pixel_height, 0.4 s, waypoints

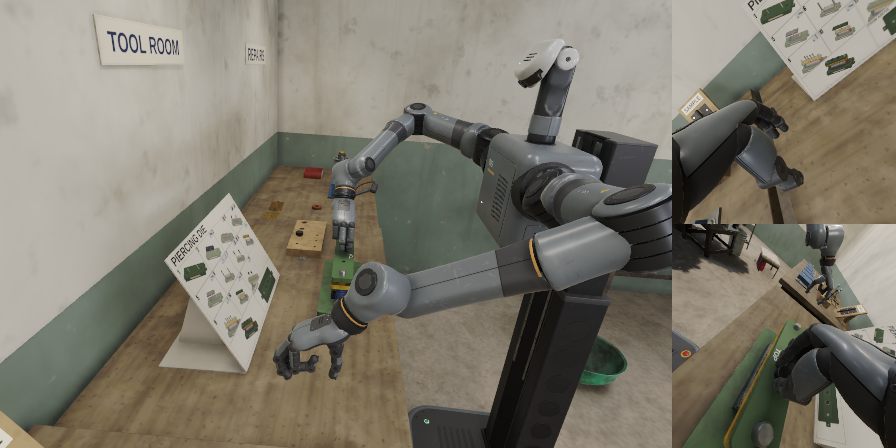R 60 494 1042, 0 100 -3, -7 -3 -100, 16, tips 17 30 123, 25 61 124, 6 64 125, -13 42 57. L -14 520 560, 0 100 0, 100 0 -6, 65, tips 17 -6 123, 27 -87 125, 6 -87 125, -13 -40 66. Base. Camera 633, 2 38 92, 100 -6 0

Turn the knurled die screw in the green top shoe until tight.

R344244139499549499485t506539481i498477489m500477488r500501499 L309369113t500500500i500500500m500499499r500500500 B500500500
